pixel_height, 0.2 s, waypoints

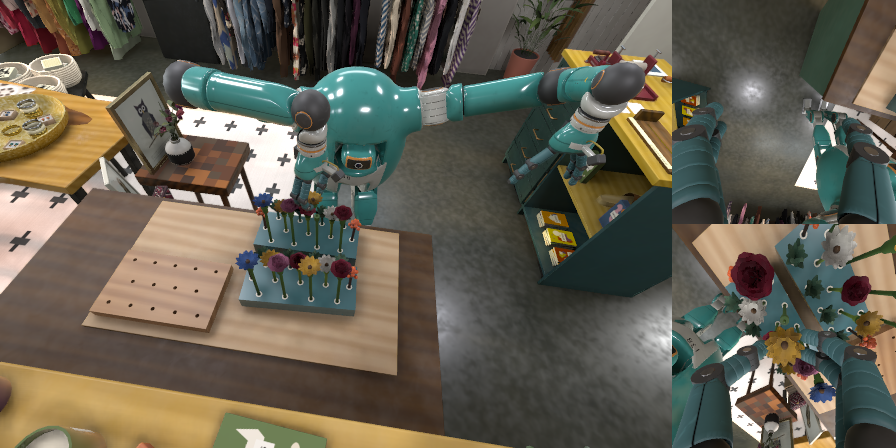R -29 558 512, 1 100 0, -59 1 -81, 32, tips 0 -25 145, 12 25 146, -12 24 146. L 527 500 546, 0 100 0, -100 0 -9, 126, tips 0 75 145, 12 -74 147, -12 -74 147. Base. Camera 823, 4 79 61, 100 -5 0

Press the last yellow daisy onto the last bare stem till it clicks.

R314198261500500500485t500511496i500491498m500490497 L542177324 B500500500
